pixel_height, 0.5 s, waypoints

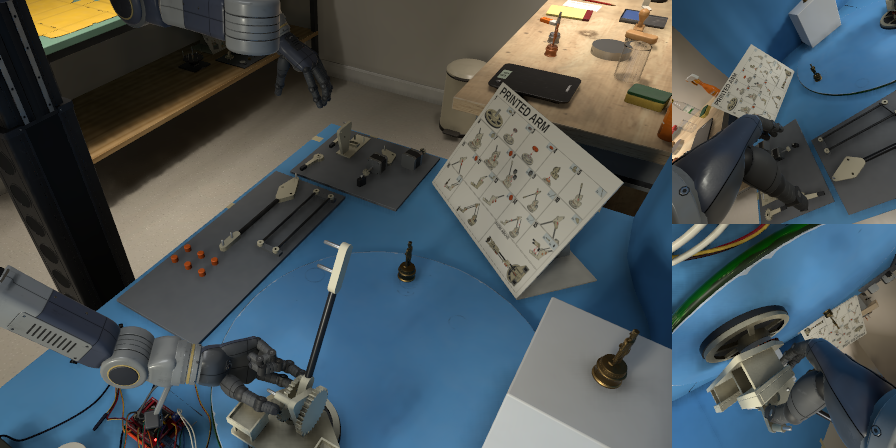R -78 705 436, 87 -2 -49, 44 48 76, 65, tips 15 5 125, 24 83 125, 6 86 125, -10 43 56, -22 42 51. L -89 564 1123, 0 100 0, -87 0 49, 96, tips 15 12 123, 21 -106 124, 4 -106 125, -13 -107 122, -28 -104 102. Base. Camera 816, 0 65 76, 100 1 0

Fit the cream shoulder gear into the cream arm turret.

R290398110499500499486t501508500i499492499m500501500r500500500l500500500 L298095252500500500500 B500499500
